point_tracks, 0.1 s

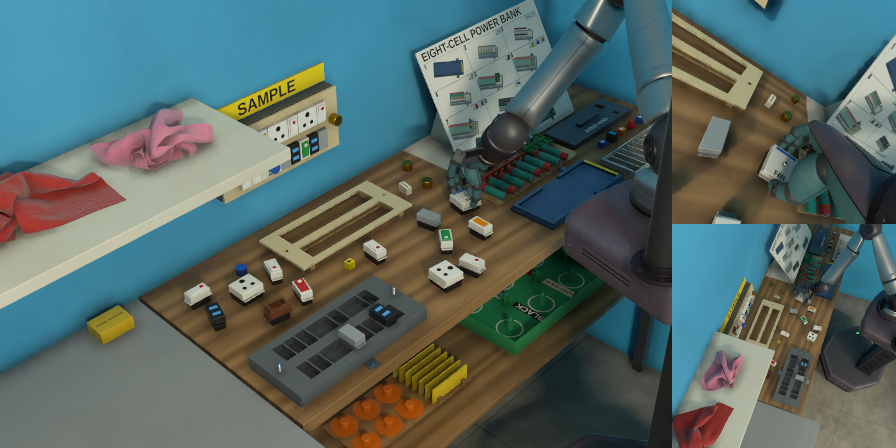R 277 -60 2005, 5 82 58, -50 -48 72, 43, tips 15 18 124, 24 76 125, 6 77 125, -10 41 66, -22 39 59. Base. Camera 1148, -5 -82 -57
0: (465.9, 146.8, 1.936)
1: (473.2, 201.9, 1.982)
2: (455.6, 188.5, 2.028)
3: (0.015, 0.018, 0.124)
4: (0.024, 0.076, 0.125)
5: (0.006, 0.077, 0.125)
6: (-0.010, 0.041, 0.066)
7: (-0.022, 0.039, 0.059)
base: (0.000, 0.000, 0.000)

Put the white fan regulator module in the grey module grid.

0: (466.0, 146.9, 1.936)
1: (470.8, 200.2, 1.989)
2: (458.0, 190.3, 2.022)
3: (0.016, 0.031, 0.121)
4: (0.023, 0.070, 0.124)
5: (0.006, 0.071, 0.123)
6: (-0.010, 0.041, 0.063)
7: (-0.021, 0.040, 0.056)
